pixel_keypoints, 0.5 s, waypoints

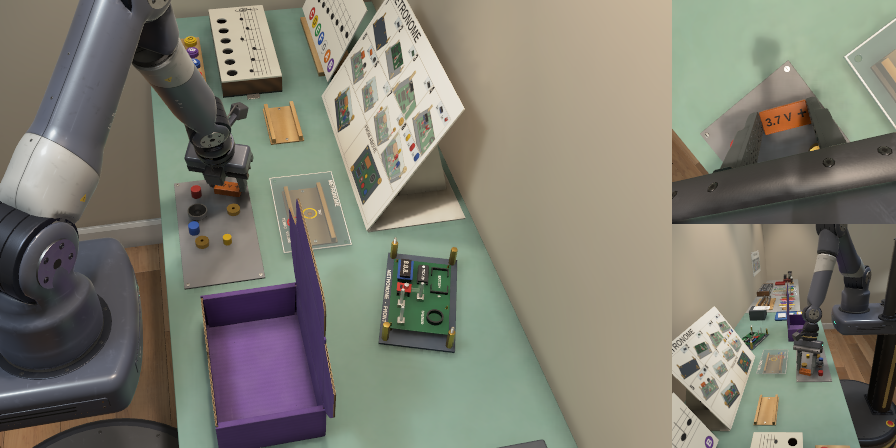R -206 -79 1500, 3 40 92, 98 15 -10, 49. Base. Camera 1054, 3 -70 -71

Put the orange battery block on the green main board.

R439396443438435450463461440 B500500500
